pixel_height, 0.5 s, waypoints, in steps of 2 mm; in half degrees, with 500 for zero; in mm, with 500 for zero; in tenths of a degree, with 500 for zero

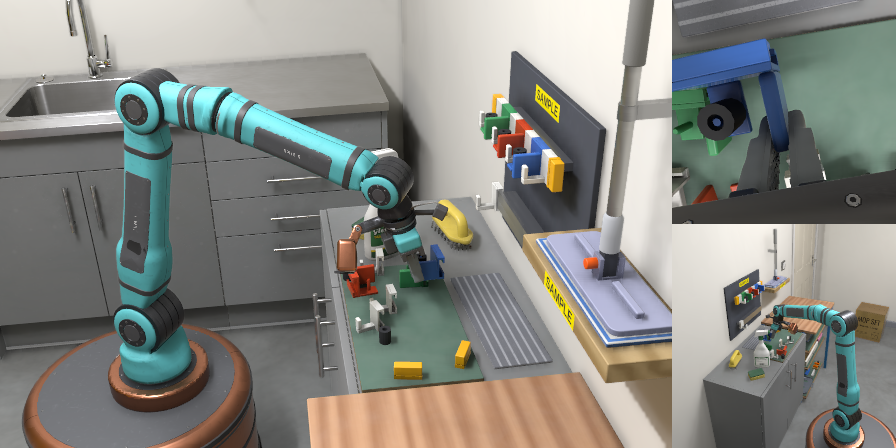R 128 842 1381, 26 97 5, 17 0 -99, 9. Base. Camera 1730, -2 46 89, 100 5 0

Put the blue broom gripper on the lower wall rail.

R450197493501509500491 B500500500
